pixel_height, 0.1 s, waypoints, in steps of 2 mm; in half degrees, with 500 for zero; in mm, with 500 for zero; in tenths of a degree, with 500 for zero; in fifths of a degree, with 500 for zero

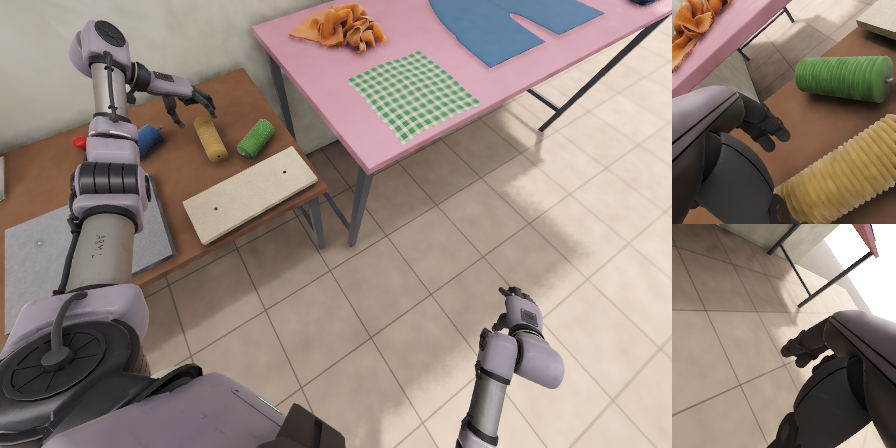R 491 711 32, 24 97 5, 43 -15 89, 96, tips 15 -12 123, 26 105 124, 5 106 125, -16 106 122, -40 102 103. L -425 500 569, 0 100 1, -86 1 -51, 80, tips 15 1 124, 25 -94 126, 5 -95 125, -11 -40 66, -27 -38 60. Base. Head 28 67. Camera 1272, 0 92 40, 100 0 0

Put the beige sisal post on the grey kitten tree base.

R499309280500500500500t500500500i500500500m500500500r500500500l500500500 L194117386500500500499t500499500i500500500m500500500r500500499l500500500 B509496500
